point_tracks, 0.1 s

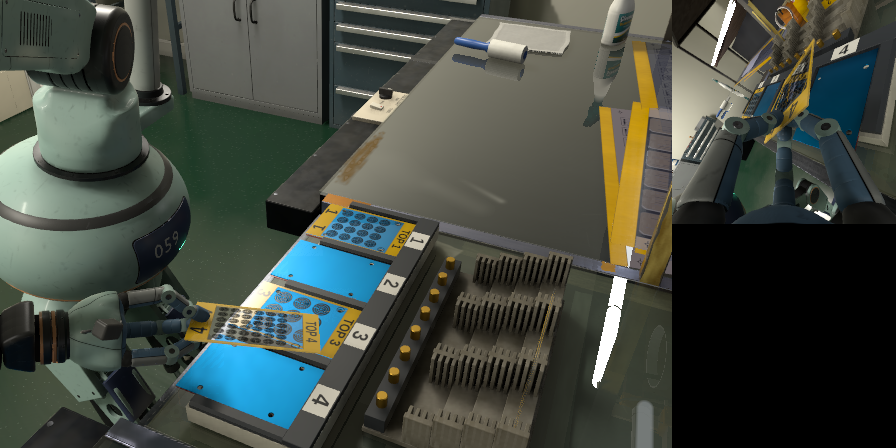R -171 123 791, 90 -3 43, -12 94 31, 0, tips 0 -8 146, 6 4 146, -5 3 146. Base. Camera 1428, 1 -82 -57
0: (93.7, 331.8, 0.739)
1: (197.4, 314.9, 0.788)
2: (196.5, 329.4, 0.794)
3: (0.000, -0.008, 0.146)
4: (0.006, 0.004, 0.146)
5: (-0.005, 0.003, 0.146)
base: (0.000, 0.000, 0.000)

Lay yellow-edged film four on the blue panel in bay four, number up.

0: (80.6, 329.5, 0.780)
1: (181.8, 316.6, 0.800)
2: (181.7, 336.3, 0.815)
3: (0.000, 0.007, 0.137)
4: (-0.014, -0.008, 0.130)
5: (0.014, -0.008, 0.130)
